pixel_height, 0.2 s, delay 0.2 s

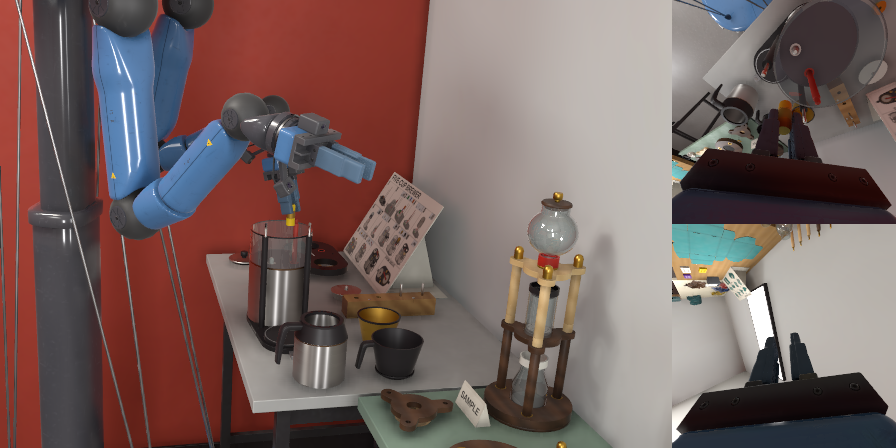R 51 235 1107, 81 21 -55, 56 0 83, 20. L -74 472 1754, 23 96 -14, 53 0 85, 18. Base. Camera 781, 2 28 96, 100 -7 0

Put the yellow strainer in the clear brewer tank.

R359169546 L275213284500524500482 B500500500
